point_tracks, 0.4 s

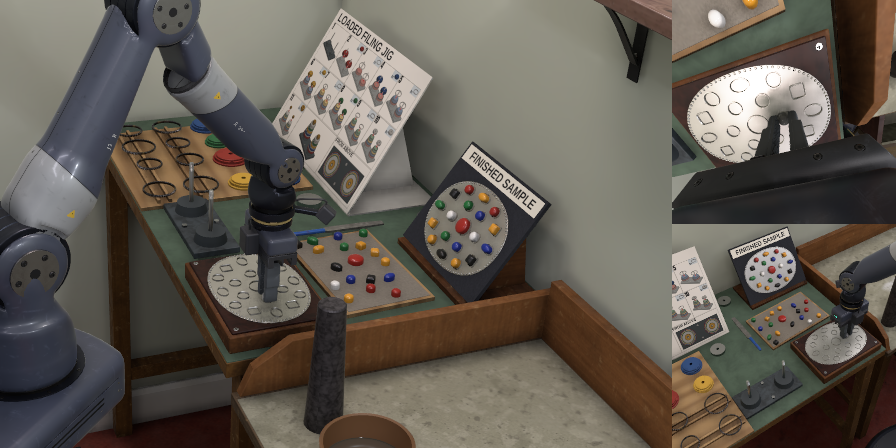R -107 104 1755, -7 88 47, 39 46 -80, 15. Camera 972, 7 -88 -47
0: (270.2, 221.6, 1.699)
1: (262.9, 283.5, 1.769)
2: (270.6, 294.7, 1.741)

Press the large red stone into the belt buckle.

0: (270.3, 220.3, 1.698)
1: (261.4, 280.0, 1.774)
2: (272.2, 295.9, 1.734)
